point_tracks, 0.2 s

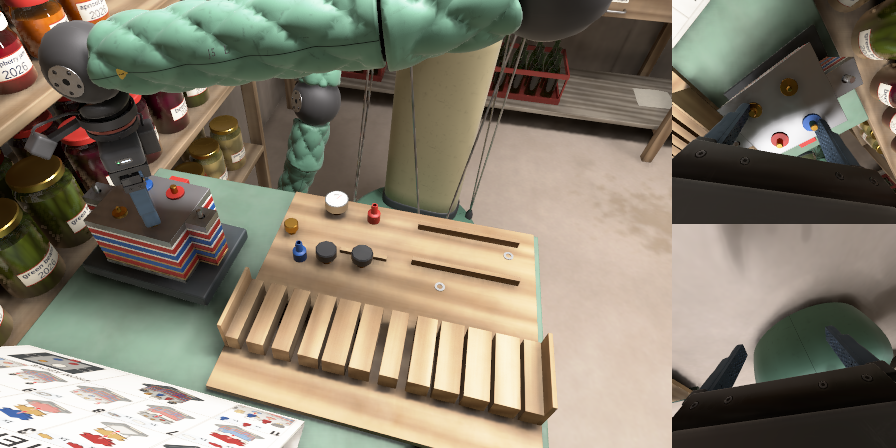R -100 126 1564, 46 43 78, -10 -85 53, 110. L -283 -43 658, 1 67 74, -43 -67 61, 92. Base. Camera 1441, -1 -67 -74
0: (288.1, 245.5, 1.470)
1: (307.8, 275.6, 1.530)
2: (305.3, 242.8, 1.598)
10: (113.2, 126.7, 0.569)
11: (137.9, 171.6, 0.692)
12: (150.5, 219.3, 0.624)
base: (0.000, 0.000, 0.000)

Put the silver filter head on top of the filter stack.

0: (288.2, 245.5, 1.470)
1: (307.7, 275.6, 1.530)
2: (305.3, 242.8, 1.598)
10: (113.3, 126.5, 0.569)
11: (137.4, 168.7, 0.697)
12: (151.6, 222.4, 0.620)
